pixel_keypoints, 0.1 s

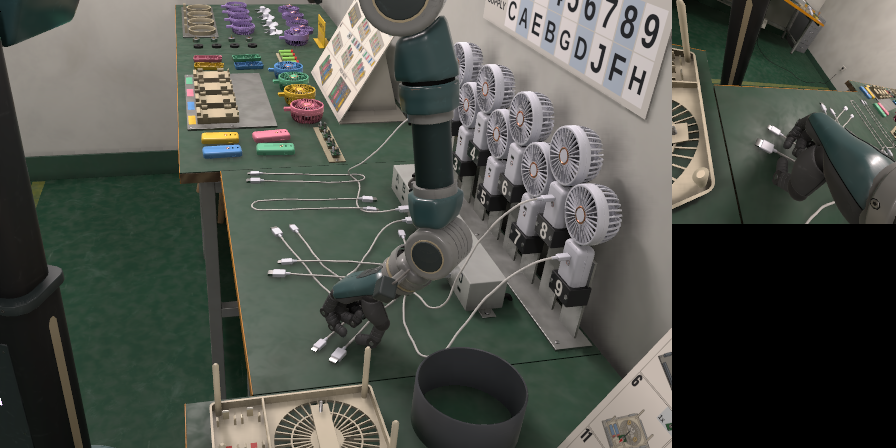R 23 174 1002, -8 89 45, -83 -32 47, 6, tips 17 32 107, 18 62 108, 6 43 74, -10 40 66, -21 39 59. Base. Camera 1470, 4 -86 -51

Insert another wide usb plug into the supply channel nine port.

R520574497520683496504669499t500500500i500500500m500500500r500500499l500500500 B500500500
